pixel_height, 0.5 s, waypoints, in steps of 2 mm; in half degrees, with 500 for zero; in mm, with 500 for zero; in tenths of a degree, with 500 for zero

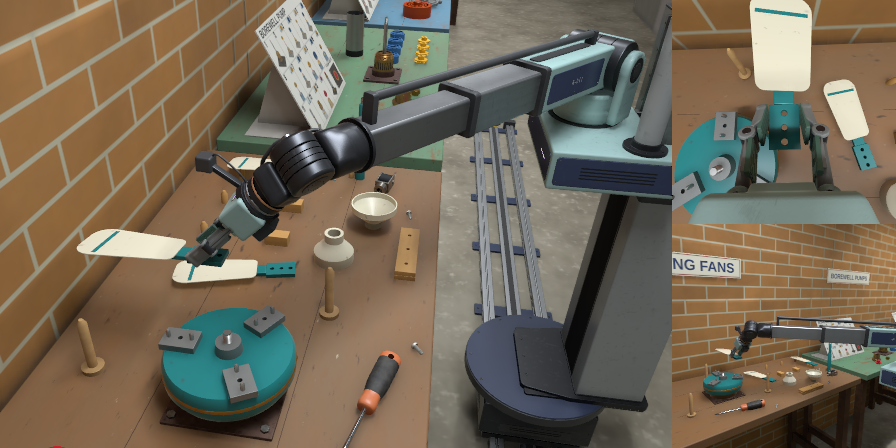R -197 551 783, -69 71 11, 16 0 99, 37. Base. Camera 1601, 1 54 84, 100 -2 0

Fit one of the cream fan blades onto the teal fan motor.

R169296518499498500463
